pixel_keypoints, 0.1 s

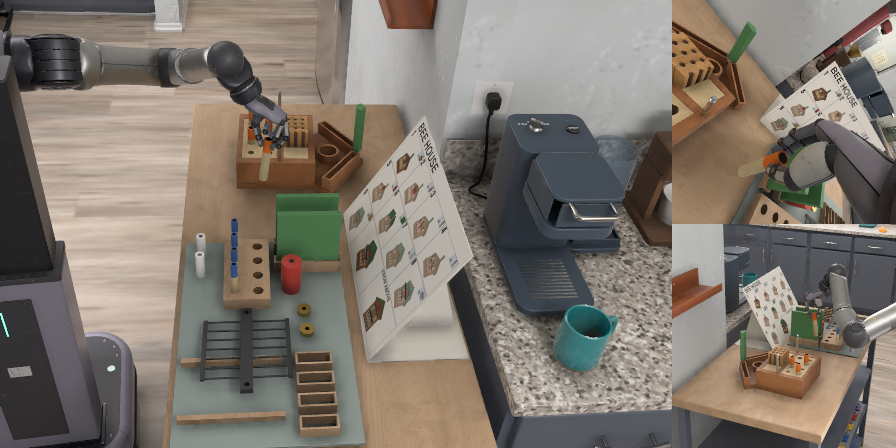R -140 -167 1531, -15 79 59, 99 13 7, 11, tips 13 27 104, 20 51 105, 6 50 105, -8 36 47. Base. Camera 1897, 6 -76 -65

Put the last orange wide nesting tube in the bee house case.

R441270531429346528439347528t501510497i499495499m500496499r500500500 B500500500
